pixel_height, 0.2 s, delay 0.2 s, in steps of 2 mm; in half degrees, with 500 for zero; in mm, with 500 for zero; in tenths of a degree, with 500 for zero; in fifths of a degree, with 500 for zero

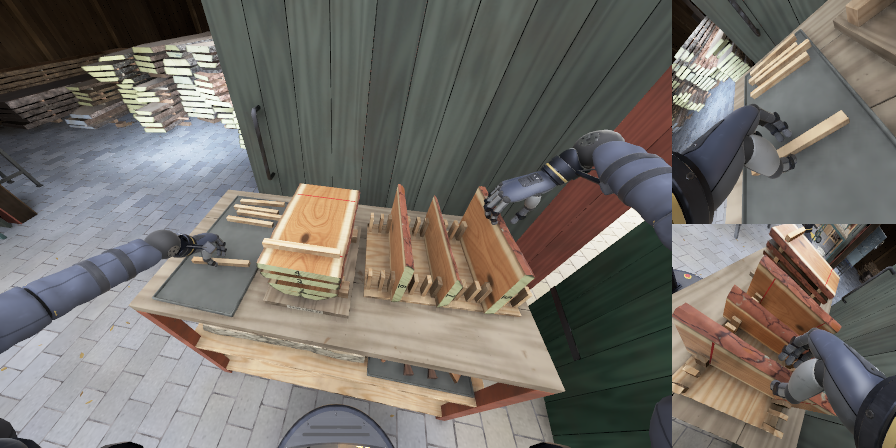R 461 425 442, 9 100 -1, -99 9 12, 34, tips 15 22 124, 21 71 125, 4 71 125, -13 72 122, -27 74 109. L -401 620 455, 0 100 0, -8 0 -100, 28, tips 15 -25 124, 24 -68 125, 6 -68 126, -10 -40 66, -21 -39 59. Base. Head 0 45. Camera 1497, 0 71 71, 100 0 0

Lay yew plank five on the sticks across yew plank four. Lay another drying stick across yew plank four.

R496227519500501500499t500500500i500501500m500500499r500500500l500500500 L218259432500500500501t500500500m500499500r500500500l500500499 B500500500
